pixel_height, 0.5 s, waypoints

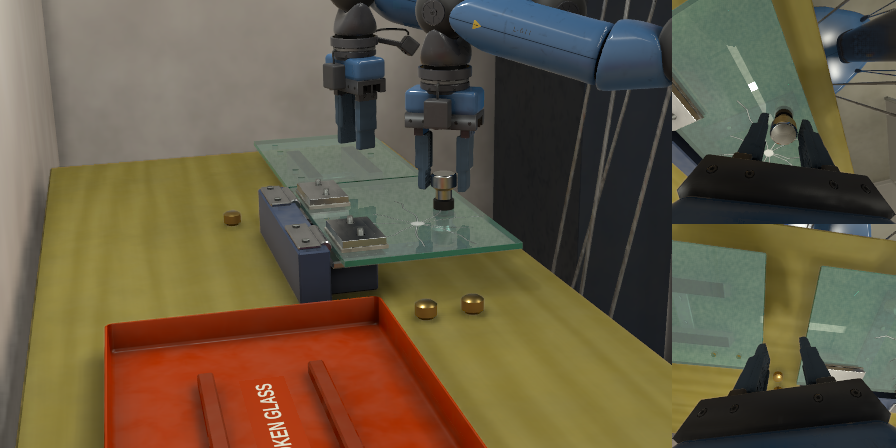R 20 338 1531, 0 100 0, 50 0 -87, 43. L 134 357 1343, 0 100 0, 94 0 -35, 43. Base. Camera 454, -1 30 96, 100 3 0

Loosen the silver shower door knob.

R355137116 L443179097499626499500 B500500500
